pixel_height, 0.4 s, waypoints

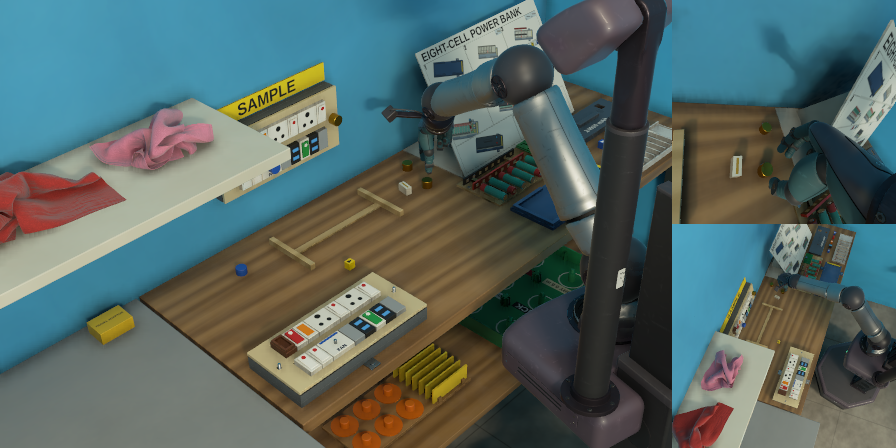R 145 1083 1771, 0 100 0, 1 0 100, 37, tips 15 21 124, 24 73 125, 6 73 125, -10 40 66, -22 39 59. Base. Camera 1148, -3 57 82, 100 5 0

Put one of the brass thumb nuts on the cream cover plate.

R426177022500500499501t500501500i500500500m500500500r500500500l500500500 B500500500
